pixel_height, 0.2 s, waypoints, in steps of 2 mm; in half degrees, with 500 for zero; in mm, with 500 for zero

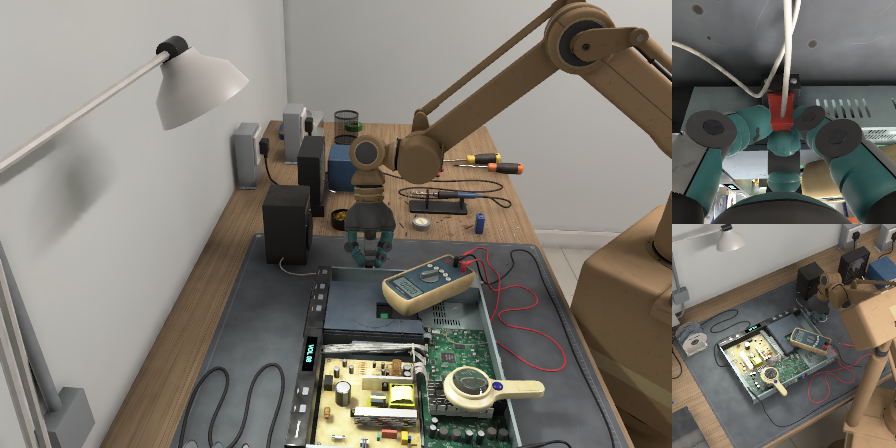R 71 625 912, 2 93 -36, 84 -21 -50, 4, tips 0 -19 119, 13 8 121, -3 1 113. Camera 1471, 0 51 86, 100 0 0

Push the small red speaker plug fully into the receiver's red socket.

R369260422500500500496t500515490i478484476m503496496
